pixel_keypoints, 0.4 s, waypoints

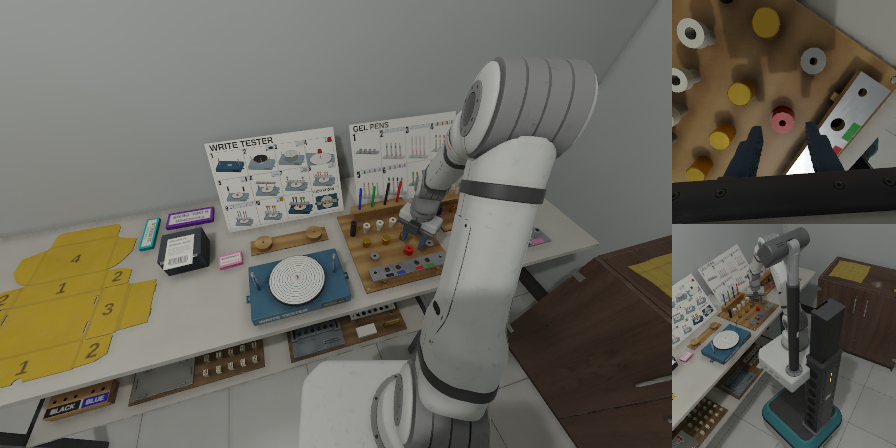R 238 54 806, 0 67 74, 77 47 -43, 44. Base. Camera 1544, 0 -68 -74

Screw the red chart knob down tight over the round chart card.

R580497538563528530581541537 B500500500
